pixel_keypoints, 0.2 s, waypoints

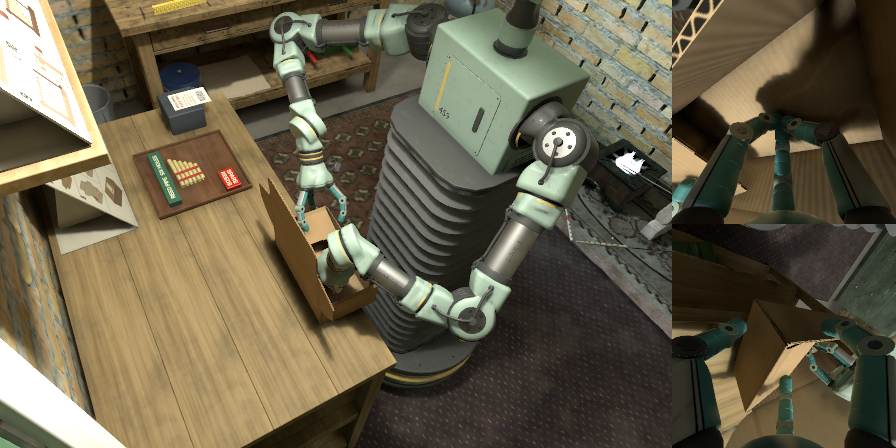R -42 -14 1261, 12 94 33, 34 27 -90, 95, tips 0 -55 146, 48 27 146, -48 30 146. L -22 139 1206, -20 39 90, 43 86 -28, 0, tips 0 4 145, 6 -5 146, -5 -5 147. Base. Camera 1860, 7 -61 -79

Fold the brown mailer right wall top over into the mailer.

R466426483474480488486499493t500501500i499501500m503495500 L500562506495598502487570510t500478485i471519475m529519474 B500500500
